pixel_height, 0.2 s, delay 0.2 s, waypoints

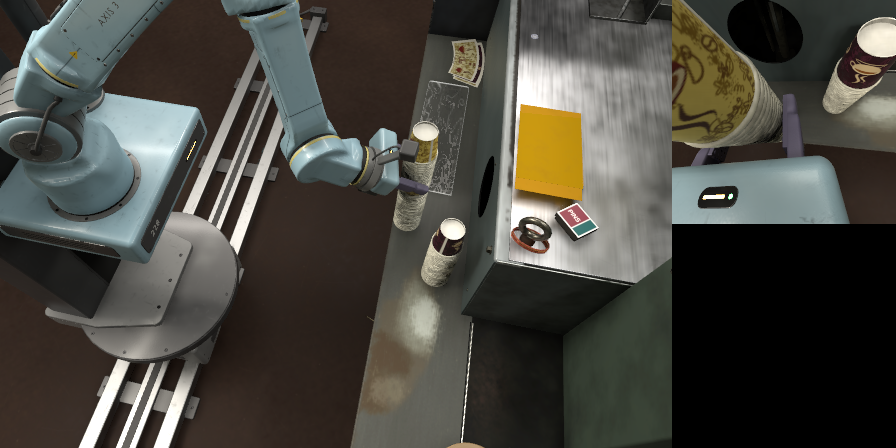R 125 656 441, 88 48 -2, -2 0 -100, 51. Camera 813, -2 87 49, 100 2 0

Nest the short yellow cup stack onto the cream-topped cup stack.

R418188148500500500494
